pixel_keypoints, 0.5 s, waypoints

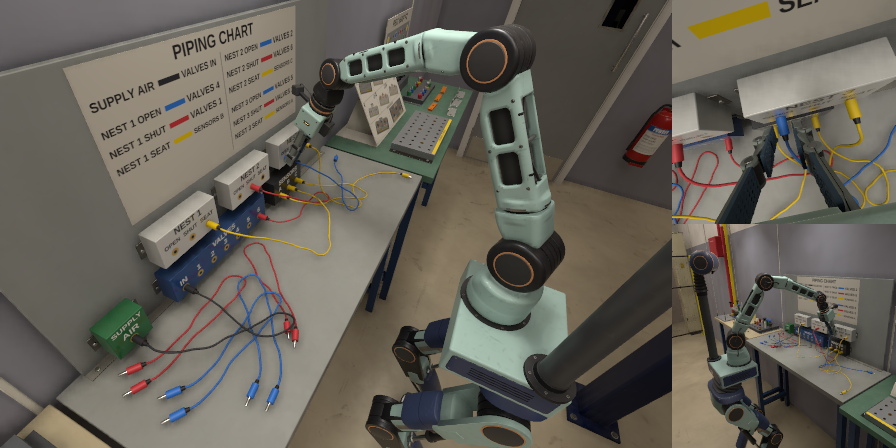R -123 -197 975, -46 52 72, 43 -58 69, 25. Base. Camera 696, 8 -74 -67

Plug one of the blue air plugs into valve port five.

R490335471467387475476378475
